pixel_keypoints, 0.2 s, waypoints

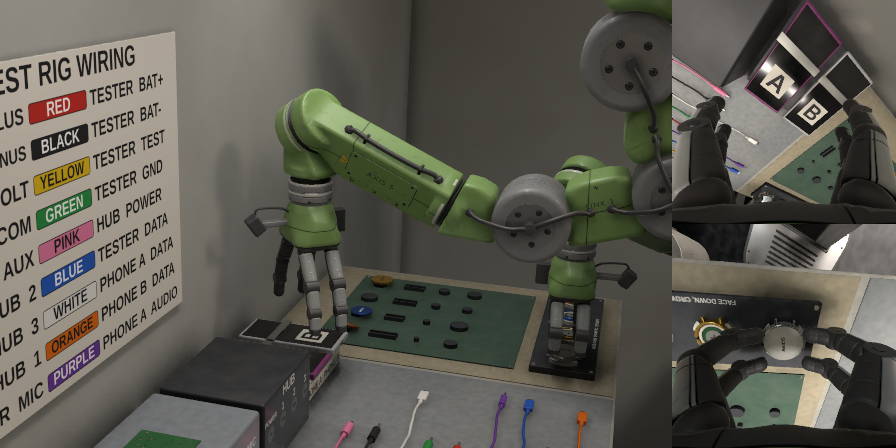R 346 189 1427, -2 96 29, -21 28 -94, 38, tips 19 -27 130, 18 27 130, -18 27 131, -18 -27 131. L -38 111 1304, -2 96 29, -37 -28 89, 126, tips 18 74 147, 18 -74 147, -18 -74 147, -18 74 147. Base. Camera 1412, 2 -96 -29

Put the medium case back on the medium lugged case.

R725564507717662508720687505t500498500i500503500m500502500r500497500 L473494500455591500491647500
